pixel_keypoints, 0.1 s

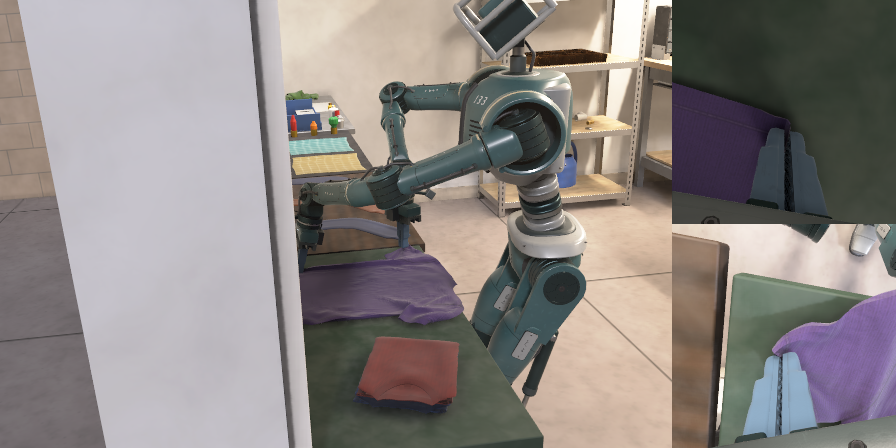R 190 52 1956, 6 94 34, 50 27 -82, 1. L -98 117 1867, -20 93 31, -15 -34 93, 3. Base. Camera 1555, -5 -94 -34

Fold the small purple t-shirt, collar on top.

R565465499565525497567527501 L471503500462563498463566502 B500500500
